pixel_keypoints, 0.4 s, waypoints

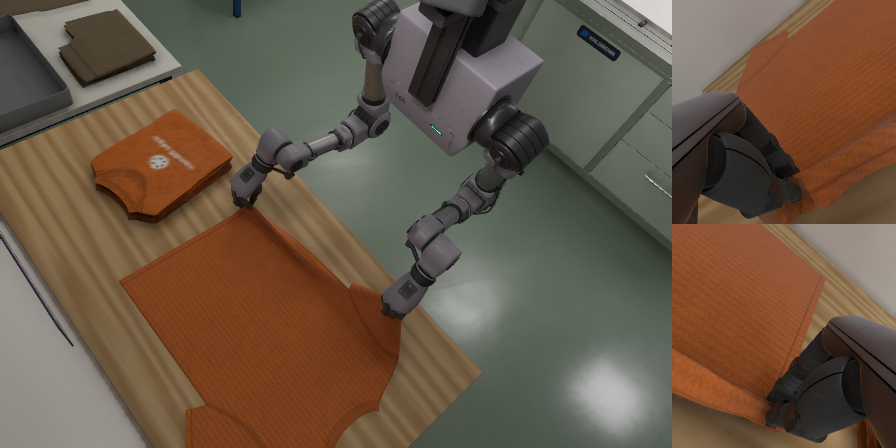R -260 -59 1555, -13 50 85, -75 51 -42, 1, tips 14 36 125, 21 50 126, 5 53 126, -11 47 122, -28 48 109. L 137 212 1360, -13 51 85, 75 -51 42, 0, tips 14 -37 125, 21 -50 126, 5 -49 126, -11 -47 122, -28 -48 109. Base. Camera 1362, 16 -53 -84

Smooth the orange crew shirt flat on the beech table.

R412434500414467499410471502t507546474i498475487m500485492r500501500l500500500 L562592501554617501549624501t508456475i498525487m500512493r500499500 B500500500
